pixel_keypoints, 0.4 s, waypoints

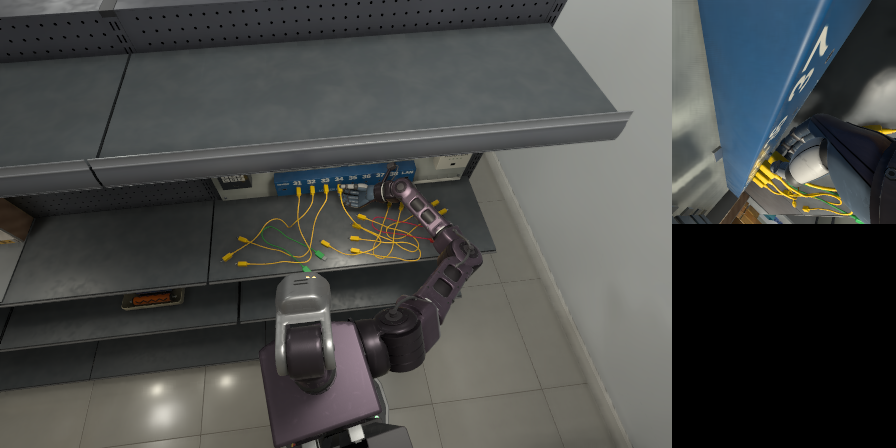R 19 -114 1066, -98 -21 -6, -14 35 93, 7, tips 14 32 104, 17 53 105, 2 50 105, -10 45 102, -23 47 92. Base. Camera 2001, -1 -50 -87

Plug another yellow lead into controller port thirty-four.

R541455501506441505504444497t504533480i499480492m502488495r500498499l500500500 B500500500
